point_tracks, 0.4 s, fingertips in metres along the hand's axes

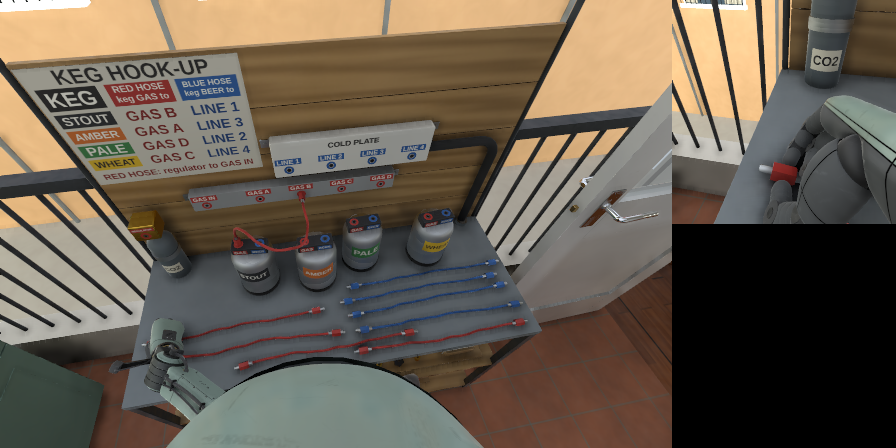R -532 355 941, -55 54 64, -4 -78 63, 7, tips 23 37 129, 24 75 131, 8 52 89, -13 48 78. Base. Camera 953, 0 -63 -78
0: (161.6, 330.7, 0.865)
1: (151.7, 348.9, 0.933)
2: (154.5, 339.6, 0.949)
3 thumb: (0.023, 0.037, 0.129)
4 index: (0.024, 0.075, 0.131)
5 middle: (0.008, 0.052, 0.089)
6 ring: (-0.013, 0.048, 0.078)
base: (0.000, 0.000, 0.000)

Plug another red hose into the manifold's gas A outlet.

0: (162.6, 331.2, 0.868)
1: (152.5, 348.3, 0.937)
2: (154.7, 341.4, 0.950)
3 thumb: (0.023, 0.048, 0.123)
4 index: (0.026, 0.061, 0.125)
5 middle: (0.008, 0.052, 0.085)
6 ring: (-0.013, 0.048, 0.075)
